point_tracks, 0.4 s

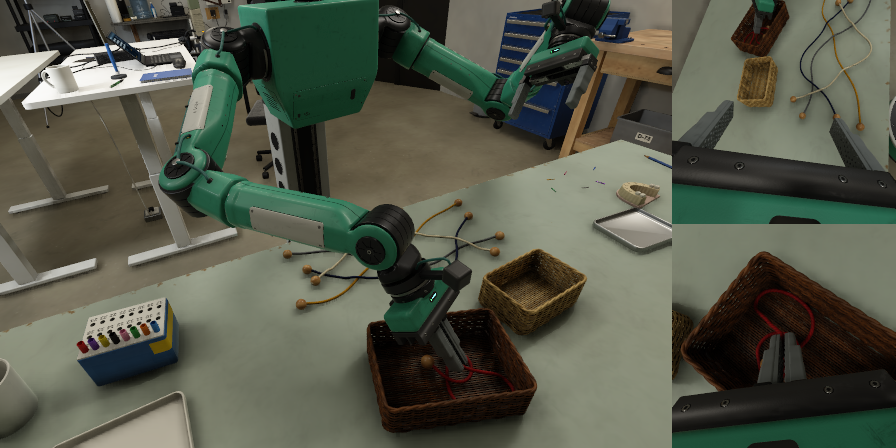R 170 192 509, 52 84 14, -61 48 -63, 4. L 395 -226 687, -42 91 -8, -40 -11 91, 110. Camera 501, -6 -82 -58
0: (413.3, 289.2, 0.492)
1: (457.6, 352.2, 0.516)
2: (450.9, 364.2, 0.501)
10: (563.5, 51.4, 0.697)
11: (511.8, 111.6, 0.746)
12: (574.9, 98.5, 0.628)

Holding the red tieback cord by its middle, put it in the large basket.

0: (413.3, 288.2, 0.491)
1: (461.5, 344.6, 0.524)
2: (446.8, 370.8, 0.492)
10: (563.4, 51.4, 0.696)
11: (511.7, 111.7, 0.746)
12: (574.8, 98.5, 0.628)
